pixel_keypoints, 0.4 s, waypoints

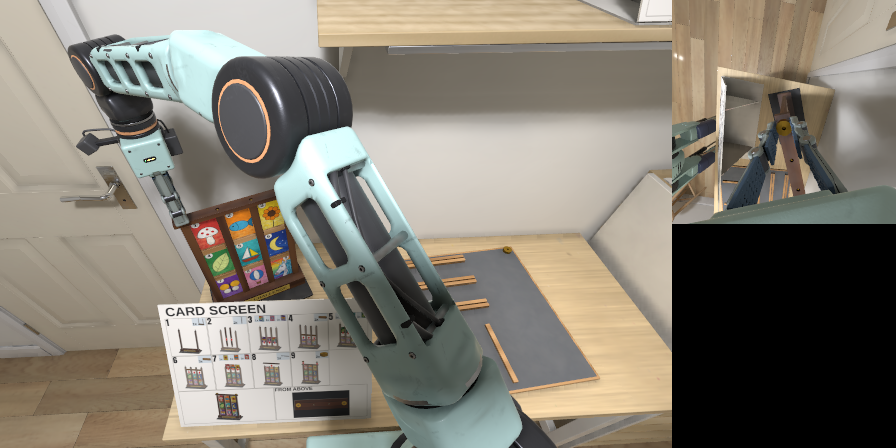R -319 -26 656, 0 70 71, -48 -62 61, 23. Base. Camera 831, 0 -69 -72

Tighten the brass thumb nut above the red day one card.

R319405500338484509345475489 B500500500
